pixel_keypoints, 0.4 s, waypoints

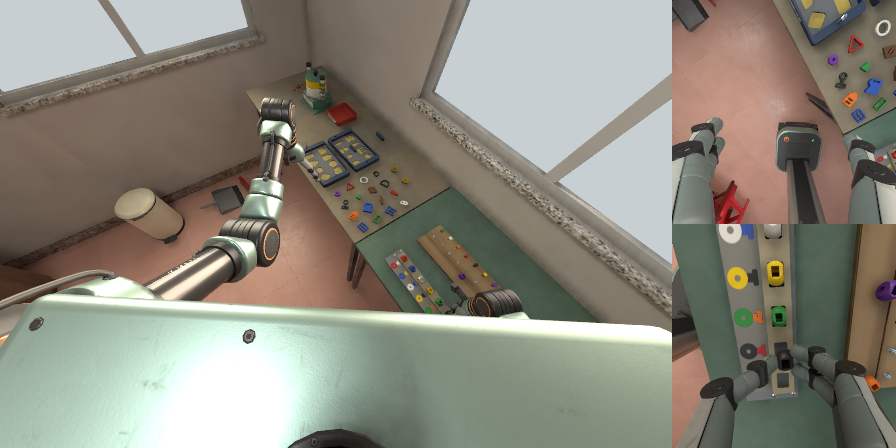R 392 294 742, 4 44 90, 85 -49 20, 12, tips 0 -14 145, 12 15 146, -12 15 146. L -137 -156 751, 0 47 88, 100 5 -2, 126, tips 0 75 145, 12 -74 147, -12 -74 147. Base. Camera 853, 0 -47 -88

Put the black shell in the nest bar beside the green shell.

R635626501614635502619629499t500505498i500495498m500497499 L452389500480430500437428500 B500500500
